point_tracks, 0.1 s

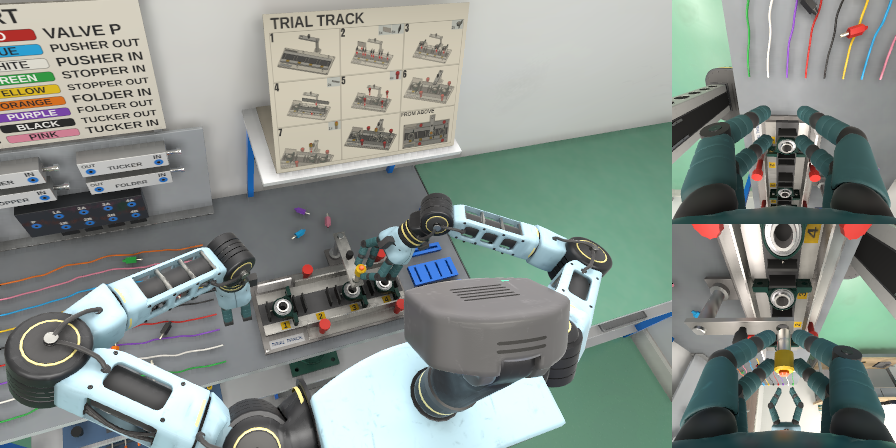R 74 103 1076, -59 56 58, 32 83 -46, 16, tips 18 -16 131, 19 16 131, -19 17 131, -19 -17 132. L -218 174 992, -16 52 84, -32 -83 46, 27, tips 19 21 131, 19 -22 131, -19 -21 131, -19 21 131. Base. Camera 1107, 15 -52 -84
0: (402.3, 239.7, 1.006)
1: (364.4, 260.7, 1.085)
2: (370.0, 274.4, 1.068)
3: (0.018, -0.016, 0.131)
4: (0.019, 0.016, 0.131)
5: (-0.019, 0.017, 0.131)
6: (-0.019, -0.017, 0.132)
10: (230.7, 281.0, 0.891)
11: (230.1, 294.6, 1.003)
12: (234.9, 314.5, 0.981)
13: (0.019, 0.021, 0.131)
14: (0.019, -0.022, 0.131)
15: (-0.019, -0.021, 0.131)
16: (-0.019, 0.021, 0.131)
base: (0.000, 0.000, 0.000)

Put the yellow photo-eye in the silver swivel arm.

0: (402.4, 239.8, 1.008)
1: (364.5, 260.8, 1.086)
2: (370.1, 274.4, 1.070)
5: (-0.019, -0.001, 0.124)
6: (-0.019, 0.001, 0.125)
10: (230.7, 280.9, 0.892)
11: (230.2, 294.6, 1.003)
12: (234.9, 314.4, 0.982)
14: (0.019, -0.021, 0.131)
16: (-0.019, 0.022, 0.131)
